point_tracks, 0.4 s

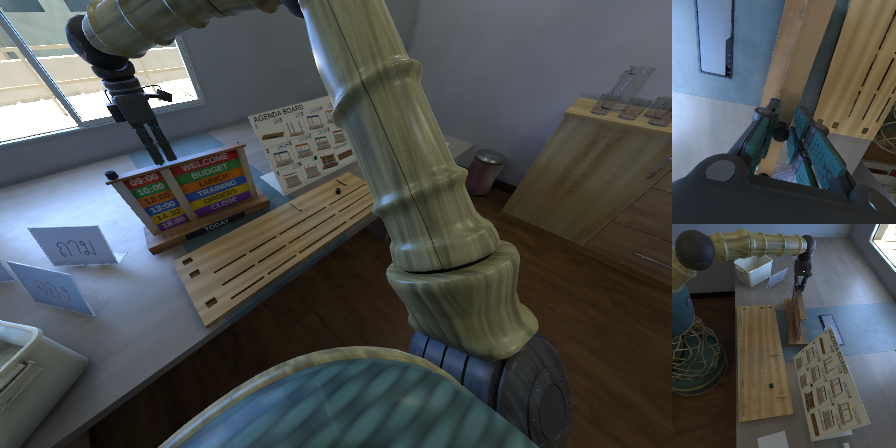R -468 -190 603, 0 72 69, 62 55 -57, 20. Camera 545, 0 -72 -69
0: (133.4, 104.0, 0.520)
1: (159.9, 149.8, 0.615)
2: (162.5, 155.3, 0.592)

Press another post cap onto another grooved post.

0: (135.4, 107.3, 0.526)
1: (161.9, 153.5, 0.615)
2: (163.3, 156.3, 0.603)
